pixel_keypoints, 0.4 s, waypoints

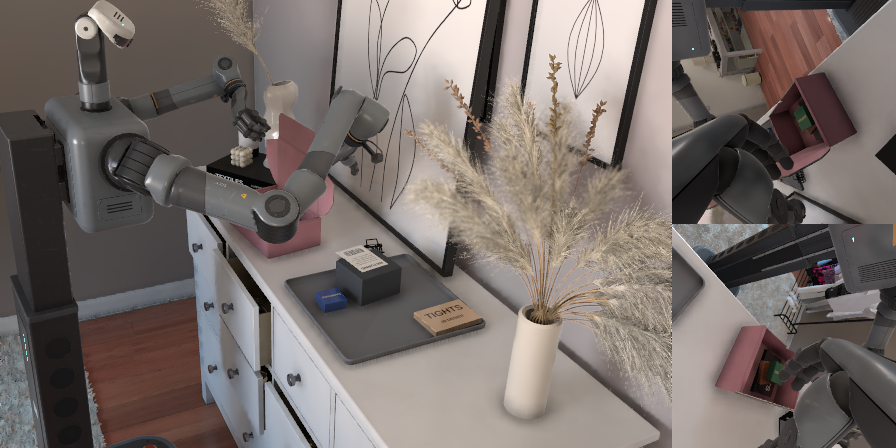R 2 -125 1858, 11 45 89, -98 19 2, 70, tips 17 3 124, 28 90 125, 6 90 125, -16 90 121. L -217 -274 2172, 80 58 15, 32 -62 71, 33, tips 17 -22 124, 26 -71 125, 6 -71 124, -15 -72 121. Base. Camera 1922, 3 -89 -45

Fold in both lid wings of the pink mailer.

R491393508510427508483434507t500510500i499488500m500487500r501487500 L395332497431362495425373498t500498500i500501500m500501500r500501500 B500500500
